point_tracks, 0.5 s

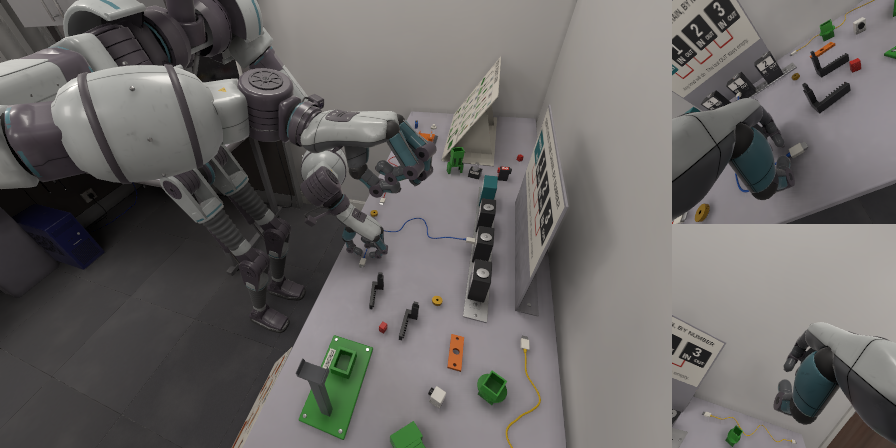R 108 -52 485, 59 76 29, 64 -21 -74, 7, tips 24 39 133, 26 78 135, 9 54 93. L 90 92 949, 13 74 66, -94 -12 32, 7, tips 24 -38 133, 27 -78 135, 8 -54 93. Base. Camera 1483, -11 -73 -67
0: (361.8, 121.4, 0.449)
1: (399.3, 191.1, 0.494)
2: (413.6, 185.9, 0.475)
3: (0.024, 0.039, 0.133)
4: (0.026, 0.078, 0.135)
5: (0.009, 0.054, 0.093)
10: (362.5, 224.1, 0.870)
11: (361.0, 253.2, 0.953)
12: (369.8, 254.6, 0.945)
13: (0.024, -0.038, 0.133)
14: (0.027, -0.078, 0.135)
15: (0.008, -0.054, 0.093)
base: (0.000, 0.000, 0.000)

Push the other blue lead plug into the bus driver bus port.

10: (362.8, 227.6, 0.878)
11: (361.2, 256.1, 0.962)
12: (370.0, 257.6, 0.953)
